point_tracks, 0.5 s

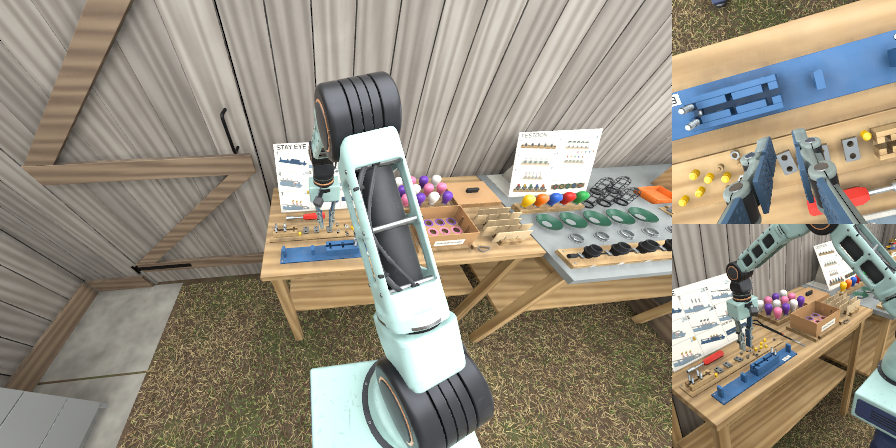R -36 -7 825, 1 69 72, -100 8 -6, 21. Base. Camera 725, 0 -69 -73
0: (323.7, 195.8, 0.738)
1: (330.6, 220.8, 0.826)
2: (319.6, 221.6, 0.823)
base: (0.000, 0.000, 0.000)

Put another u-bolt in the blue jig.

0: (290.3, 192.4, 0.772)
1: (300.2, 216.5, 0.860)
2: (289.5, 217.3, 0.858)
